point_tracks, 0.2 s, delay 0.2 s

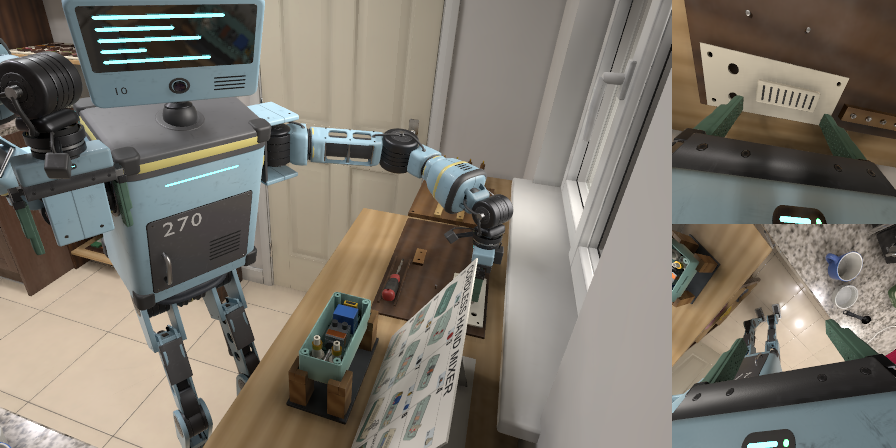R -367 9 657, -2 87 50, -75 32 -58, 110. L 359 151 1154, -2 86 51, 33 -47 82, 107. Base. Camera 760, 2 -87 -50
0: (59.7, 151.5, 0.598)
1: (128.7, 215.5, 0.695)
2: (32.7, 244.8, 0.620)
10: (484.1, 242.4, 1.093)
11: (477.2, 268.1, 1.206)
12: (473.3, 296.9, 1.102)
base: (0.000, 0.000, 0.000)

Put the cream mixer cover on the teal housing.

0: (59.5, 151.7, 0.597)
1: (128.6, 215.7, 0.695)
2: (32.6, 245.1, 0.620)
10: (477.4, 247.5, 1.107)
11: (470.9, 272.4, 1.220)
12: (466.9, 301.4, 1.116)
